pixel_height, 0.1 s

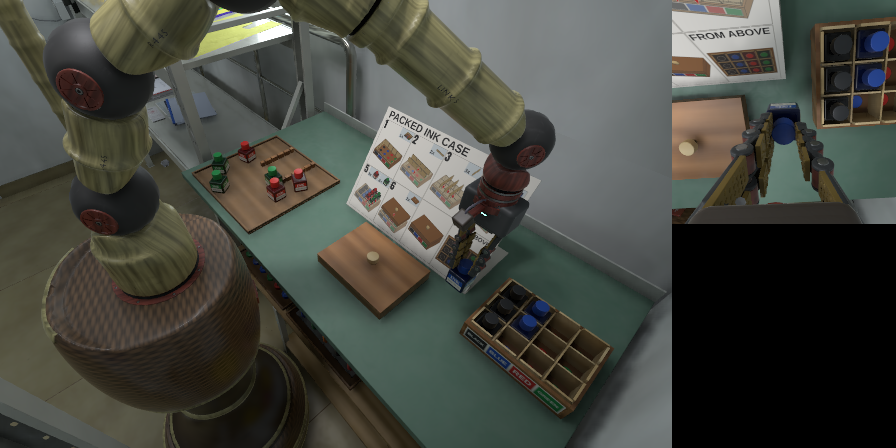R 252 551 427, -1 100 1, 62 1 -78, 25. Base. Camera 715, -1 72 70, 100 2 0

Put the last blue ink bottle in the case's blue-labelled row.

R496284161499498499490
